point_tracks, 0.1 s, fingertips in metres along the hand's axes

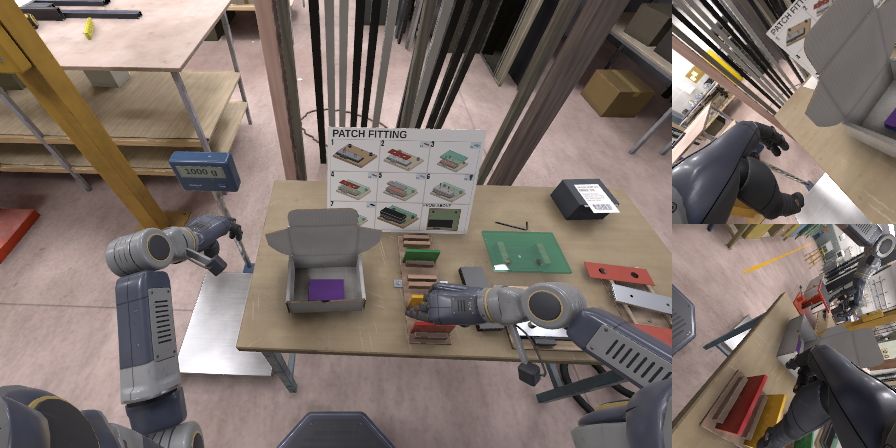R 212 193 644, 1 31 95, -100 -4 2, 69, tips 15 -12 123, 15 101 125, 6 44 74, -10 41 66, -21 39 60. L -250 58 694, 0 50 87, -31 82 -47, 59, tips 15 -10 124, 24 -84 126, 6 -84 125, -10 -40 66, -21 -39 60. Base. Head 0 52. Camera 1561, 0 -61 -79
0: (455.0, 312.2, 0.530)
1: (455.3, 314.4, 0.643)
2: (413.2, 312.6, 0.645)
3 thumb: (0.015, -0.012, 0.123)
4 index: (0.015, 0.101, 0.125)
5 middle: (0.006, 0.044, 0.074)
6 ring: (-0.010, 0.041, 0.066)
7 little: (-0.021, 0.039, 0.060)
10: (207.3, 222.2, 0.590)
11: (217.7, 263.6, 0.675)
12: (234.4, 233.8, 0.713)
13 thumb: (0.015, -0.010, 0.124)
14 index: (0.024, -0.084, 0.126)
15 middle: (0.006, -0.084, 0.125)
16 ring: (-0.010, -0.040, 0.066)
17 little: (-0.021, -0.039, 0.060)
base: (0.000, 0.000, 0.000)
head: (0.000, 0.908)

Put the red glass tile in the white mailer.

0: (462.1, 315.5, 0.528)
1: (461.2, 317.0, 0.641)
2: (418.9, 315.3, 0.643)
4 index: (0.015, 0.106, 0.123)
10: (207.3, 222.2, 0.590)
11: (217.7, 263.7, 0.675)
12: (234.4, 233.8, 0.713)
13 thumb: (0.015, -0.009, 0.124)
16 ring: (-0.010, -0.041, 0.066)
17 little: (-0.021, -0.039, 0.059)
